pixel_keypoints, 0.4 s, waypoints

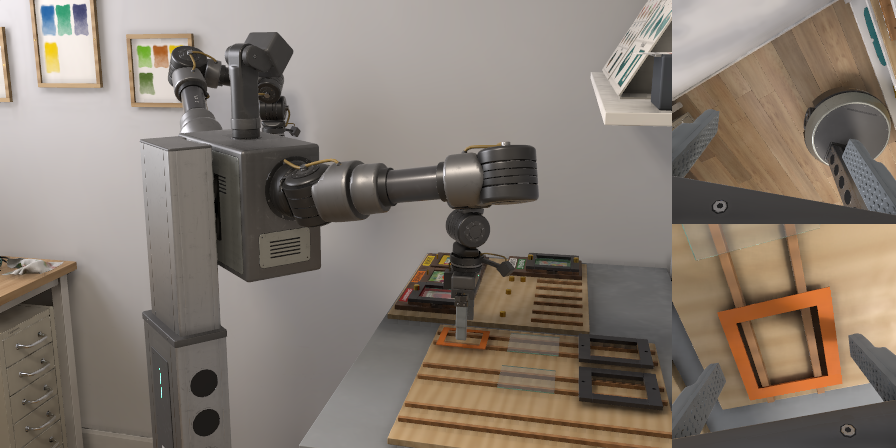R 271 209 1661, 1 97 24, -28 23 -93, 110. L -181 -136 2360, 1 97 23, 52 19 -83, 110. Base. Camera 650, -1 -97 -23

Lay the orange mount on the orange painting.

R627579503630645503622678503 L437371500 B500500500
